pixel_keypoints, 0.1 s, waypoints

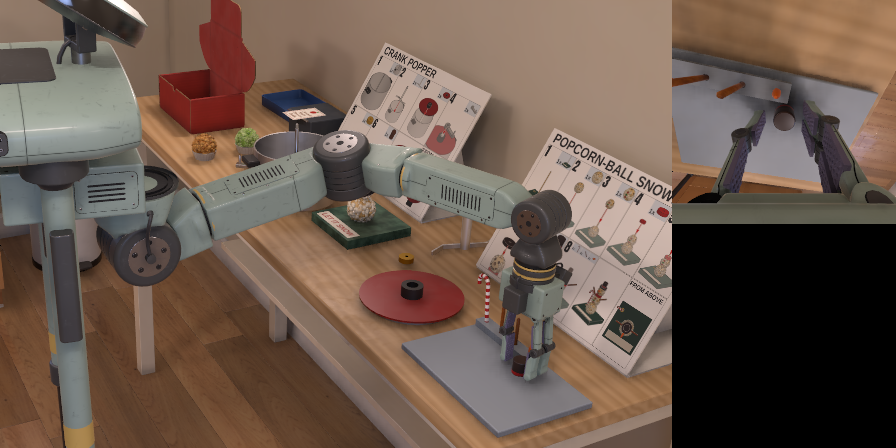R 294 211 1638, -4 90 43, 64 35 -68, 47. Base. Camera 914, 4 -90 -42

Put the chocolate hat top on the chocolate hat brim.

R693597500676691492690702508 B500500500
